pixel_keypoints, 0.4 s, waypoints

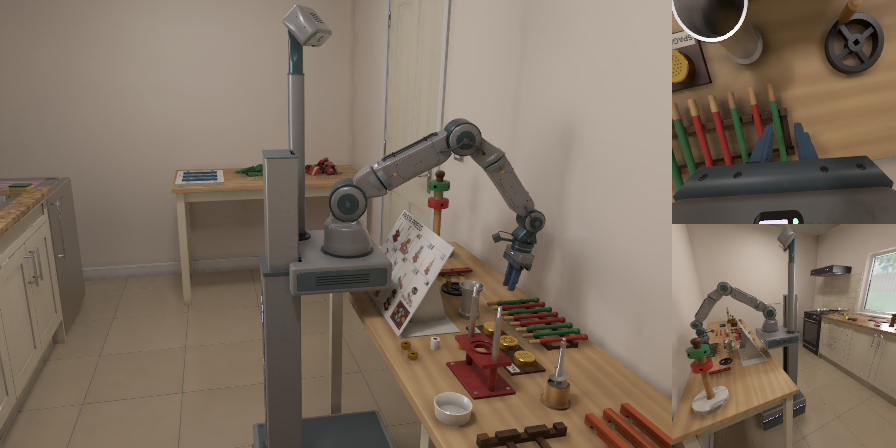R 558 196 1755, -21 94 27, -9 -29 95, 29. Base. Camera 760, 1 -96 -29

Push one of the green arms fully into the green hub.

R684544497677600495669592495 B500500500
